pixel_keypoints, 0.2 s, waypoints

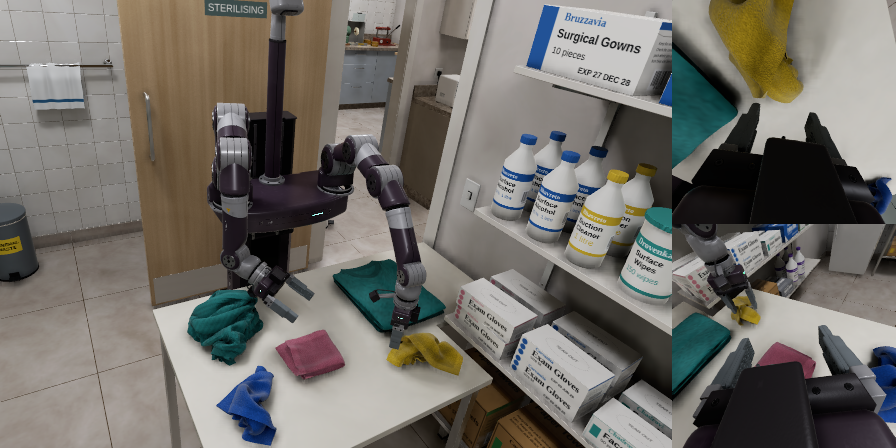R -95 220 1247, 80 60 -5, -36 42 -83, 94. L 179 328 1355, -11 86 50, -29 45 -84, 66. Base. Camera 1815, 10 -87 -48

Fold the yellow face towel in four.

R429580500 L565623499556685498560655499 B500500500
